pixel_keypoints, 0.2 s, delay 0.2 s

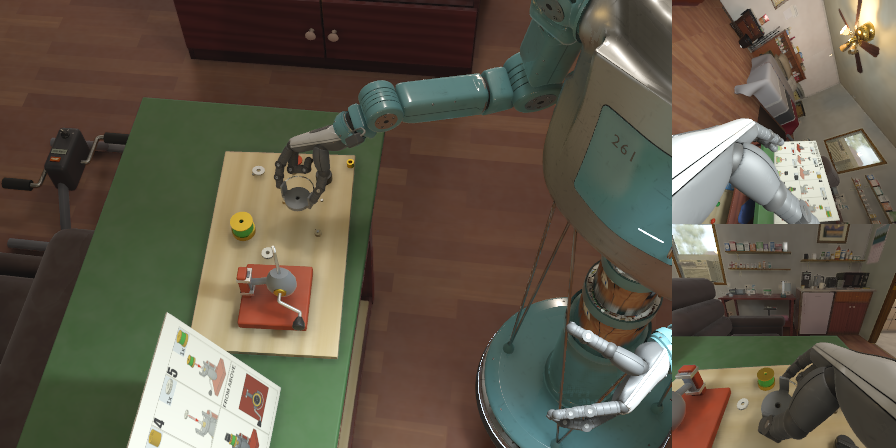R -71 -65 1531, -27 90 35, -87 -38 31, 38, tips 15 10 124, 15 82 126, 6 44 63. L 312 200 1124, -97 -23 1, 22 -96 17, 96, tips 15 12 123, 21 -106 124, 4 -106 125. Camera 2159, -6 -54 -84

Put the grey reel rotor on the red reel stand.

R480346424459445432443424433t501513499i501486499m500501499 L815750500736657500721784500
